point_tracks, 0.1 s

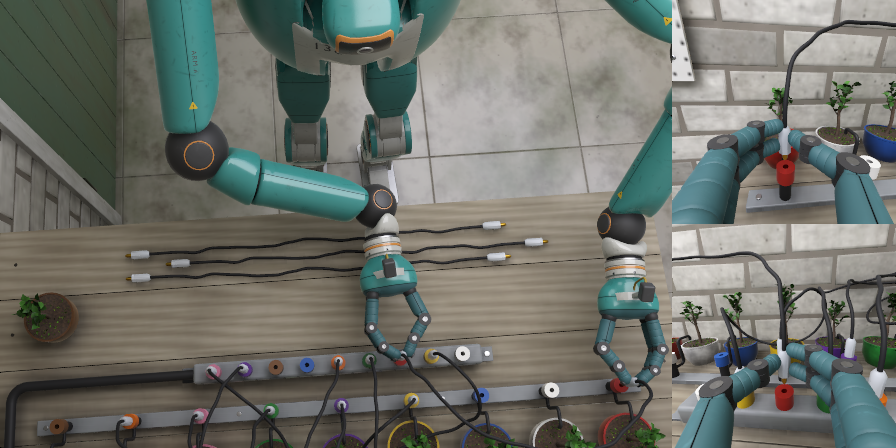R 101 194 1122, 16 95 -26, -99 15 -6, 5, tips 0 -12 144, 12 10 146, -12 12 146. L 450 229 1098, -2 97 -25, -100 -1 4, 5, tips 0 12 144, 12 -9 146, -12 -10 147. Base. Camera 1221, 0 -27 -96
0: (386.2, 273.1, 1.152)
1: (408.2, 347.1, 1.123)
2: (392.0, 349.8, 1.121)
3: (0.000, -0.012, 0.144)
4: (0.012, 0.010, 0.146)
5: (-0.012, 0.012, 0.146)
10: (626.1, 295.7, 1.128)
11: (624.1, 374.3, 1.099)
12: (640.9, 374.6, 1.098)
13: (0.000, 0.012, 0.144)
14: (0.012, -0.009, 0.146)
15: (-0.012, -0.010, 0.147)
base: (0.000, 0.000, 0.000)

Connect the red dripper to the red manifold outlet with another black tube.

0: (386.6, 273.7, 1.157)
1: (406.9, 347.7, 1.126)
2: (394.2, 349.8, 1.125)
3: (0.000, 0.011, 0.132)
4: (0.012, -0.009, 0.137)
5: (-0.012, -0.008, 0.137)
10: (623.6, 296.8, 1.133)
11: (623.5, 375.2, 1.102)
12: (637.0, 375.4, 1.101)
13: (0.000, -0.010, 0.132)
14: (0.012, 0.010, 0.136)
15: (-0.012, 0.010, 0.137)
